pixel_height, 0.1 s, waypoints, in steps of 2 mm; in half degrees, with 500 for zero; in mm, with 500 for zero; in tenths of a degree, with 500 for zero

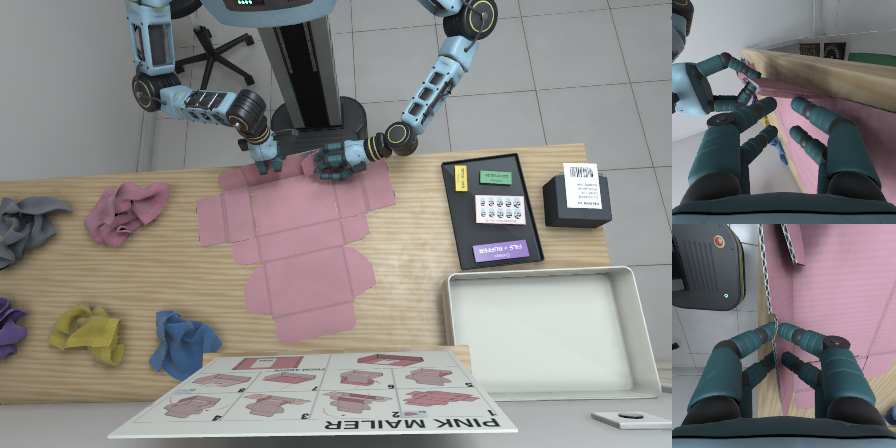R -249 936 431, 2 99 -12, 15 -12 -98, 0, tips 18 -11 130, 19 1 126, -19 3 126, -19 -9 130. L -119 941 422, -91 39 -12, 40 90 -16, 14, tips 18 15 131, 19 -15 131, -19 -15 131, -19 15 131. Base. Camera 1793, -8 96 27, 100 9 0

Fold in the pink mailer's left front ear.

R272165428500501500501t500527484i500469473m500468471r500539470 L342164427499491502501t500500500i500500501m500500500r500500500 B500500500
